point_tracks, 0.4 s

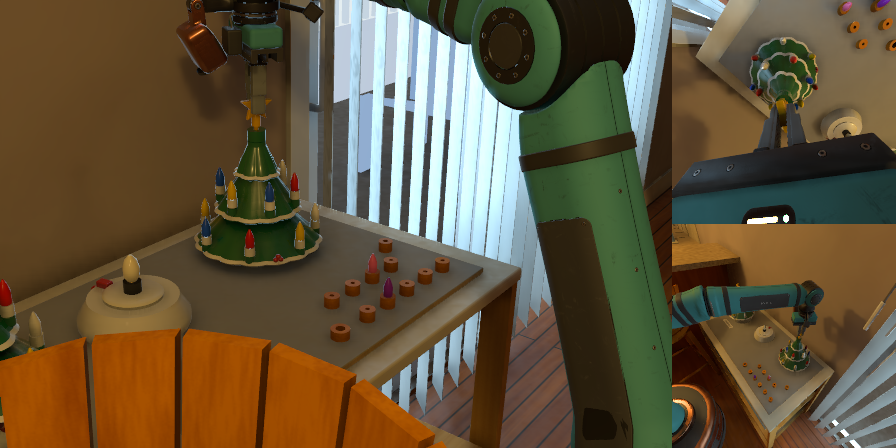R -117 -176 1331, -2 92 40, 38 37 -84, 9. Camera 613, 2 -92 -40
0: (253.8, 20.5, 1.283)
1: (252.0, 100.2, 1.343)
2: (258.1, 105.5, 1.319)

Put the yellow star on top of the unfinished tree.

0: (253.8, 25.3, 1.286)
1: (248.2, 101.4, 1.362)
2: (262.0, 113.5, 1.306)
